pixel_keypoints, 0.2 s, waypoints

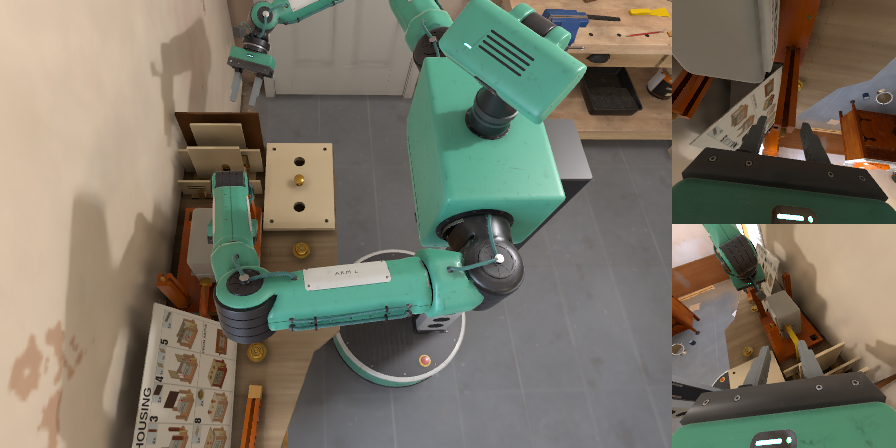R -242 -325 1173, -26 96 11, -96 -27 9, 41. L -246 106 1100, -4 91 41, 100 3 3, 50. Base. Camera 1283, 5 -44 -90

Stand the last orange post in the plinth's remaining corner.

R418244500418317500396309500 L386500459406566466377566467 B500500500
